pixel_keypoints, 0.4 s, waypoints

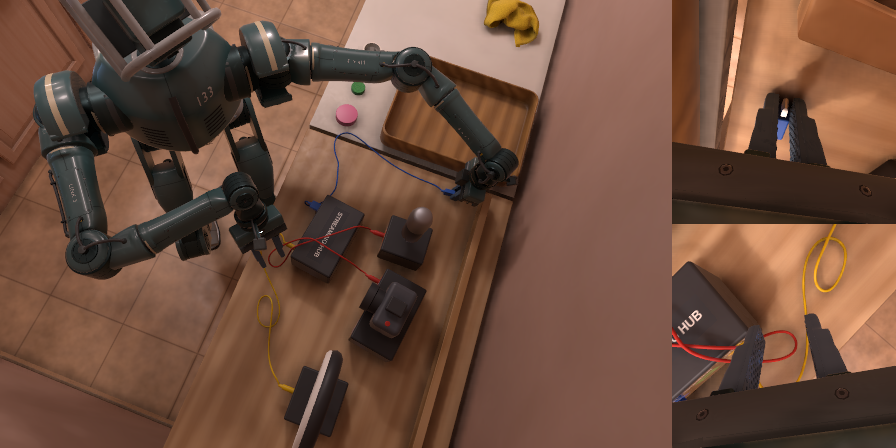R -149 75 1076, 19 67 71, -84 49 -23, 38. L 326 -82 1271, -26 26 93, -25 91 -32, 11. Base. Camera 1171, 5 -33 -94

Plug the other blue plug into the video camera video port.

L644426484619454487620445484 B500500500
